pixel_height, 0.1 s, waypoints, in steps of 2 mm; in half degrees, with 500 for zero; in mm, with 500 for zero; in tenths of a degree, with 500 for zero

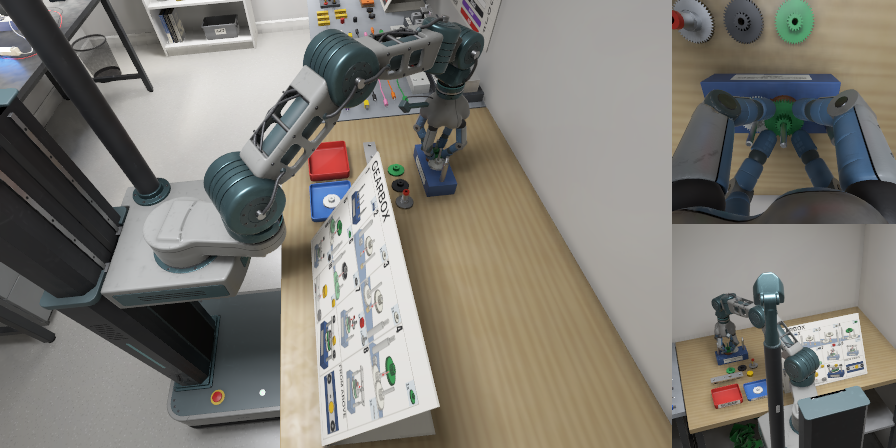R 225 623 706, 0 100 0, 64 0 77, 31, tips 0 -25 158, 25 0 158, 0 25 157, -25 0 157. Base. Camera 1553, -4 80 60, 100 5 0

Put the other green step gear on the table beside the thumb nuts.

R435147465501500500493t500506500i495500500m500495500r504500500 B501500500
